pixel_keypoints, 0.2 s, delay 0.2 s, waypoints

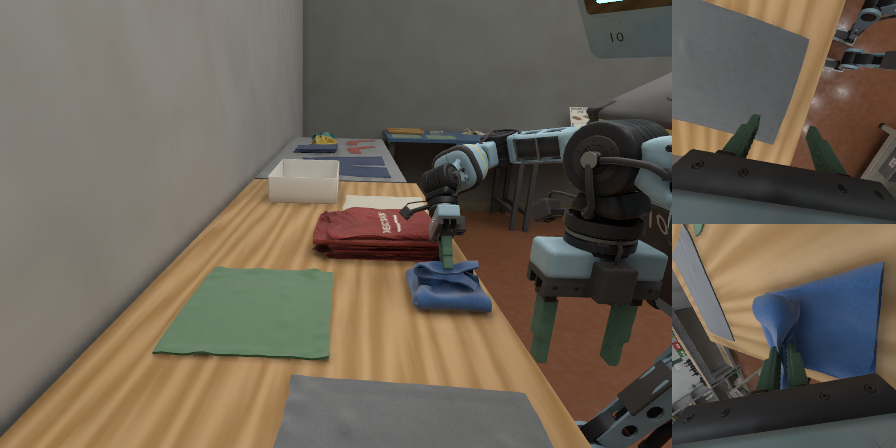R 239 90 965, -4 92 -40, 2 40 92, 11. L 258 136 482, -3 95 30, 100 3 -2, 65. Base. Camera 441, 2 -95 -30

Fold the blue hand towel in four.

R603497532607566530604572522 L759530500776687500697683500
